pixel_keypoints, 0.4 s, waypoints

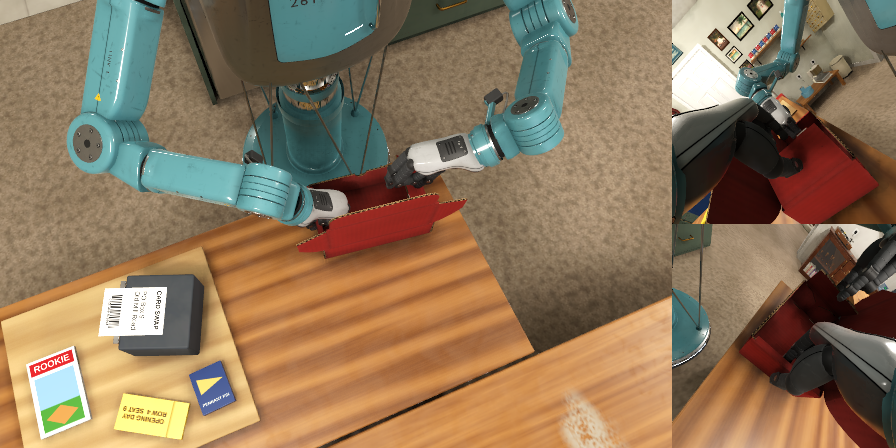R -28 0 966, -12 40 91, 96 -18 21, 0, tips 16 35 124, 17 54 123, 7 45 62. L 115 -69 898, -36 42 83, 91 -5 42, 23, tips 15 -20 125, 15 -72 125, 6 -44 74. Base. Camera 930, -1 -37 -93

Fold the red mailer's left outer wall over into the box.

R491456508478501507489498507t501514496i501494498m500500500 L587394523562449519542450522t501497499i499500500m500500500 B500500500
